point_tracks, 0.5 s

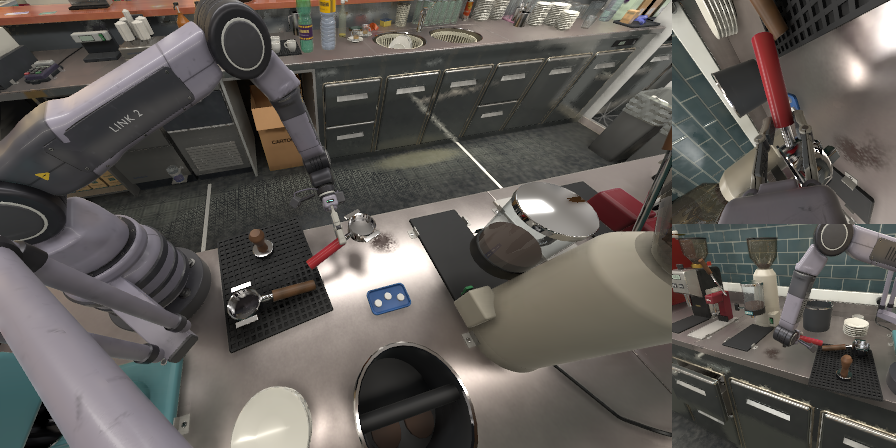R 11 33 545, 30 95 -6, -7 9 99, 24. Camera 557, 0 -59 -81
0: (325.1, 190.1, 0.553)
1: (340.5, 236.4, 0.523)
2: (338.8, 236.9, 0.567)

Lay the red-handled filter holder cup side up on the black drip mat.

0: (289.0, 197.6, 0.544)
1: (288.1, 247.4, 0.523)
2: (290.6, 247.3, 0.543)
